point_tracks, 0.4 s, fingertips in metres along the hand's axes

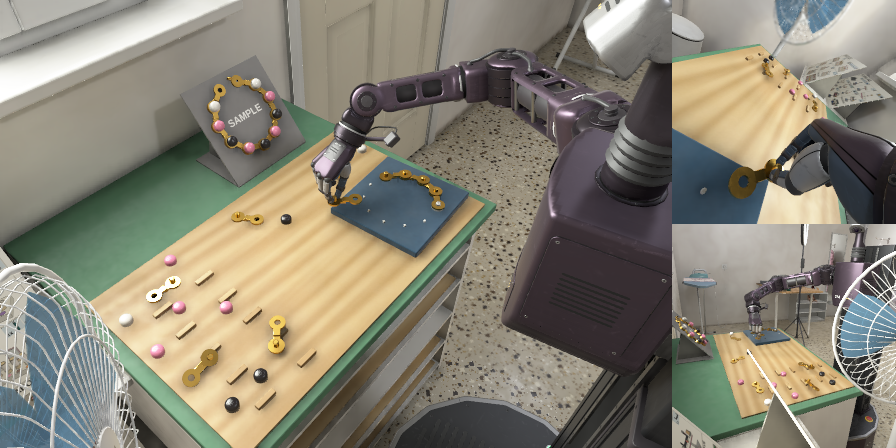R -4 -56 1079, 0 70 71, -73 48 -48, 0, tips 13 30 104, 13 47 105, 6 38 53, -9 35 47, -18 35 43. Base. Camera 793, 0 -70 -71
0: (332.9, 147.4, 0.994)
1: (336.6, 192.9, 1.084)
2: (329.2, 197.5, 1.074)
3 thumb: (0.013, 0.030, 0.104)
4 index: (0.013, 0.047, 0.105)
5 middle: (0.006, 0.038, 0.053)
6 ring: (-0.009, 0.035, 0.047)
7 little: (-0.018, 0.035, 0.043)
base: (0.000, 0.000, 0.000)

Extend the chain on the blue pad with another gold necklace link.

0: (356.0, 132.9, 1.025)
1: (356.6, 177.6, 1.117)
2: (352.2, 183.2, 1.104)
3 thumb: (0.014, 0.039, 0.101)
4 index: (0.015, 0.038, 0.101)
